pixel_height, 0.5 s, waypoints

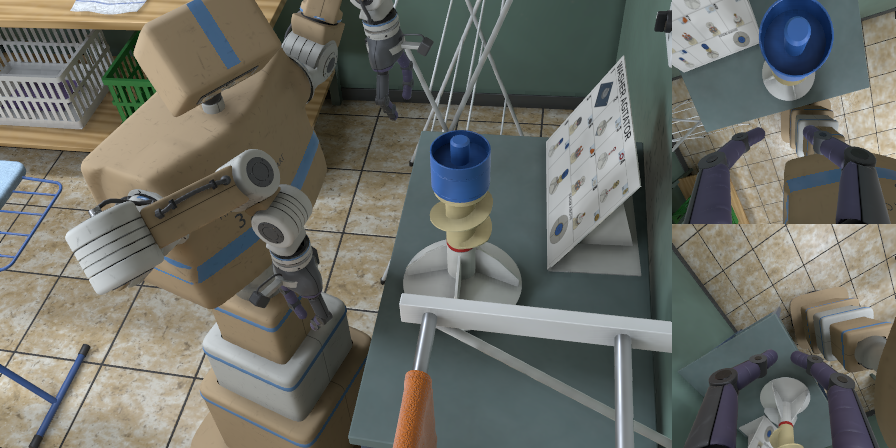R -169 979 734, 0 100 0, -70 0 71, 14, tips 0 -15 146, 0 15 147. L 6 861 1111, 12 99 -5, -45 1 -89, 44, tips 0 30 146, 0 -30 146. Base. Camera 1325, -9 72 69, 99 13 0

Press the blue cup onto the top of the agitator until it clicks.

Rt500500500i500500500 L372105448508531513501t500499500i500500500 B500500500
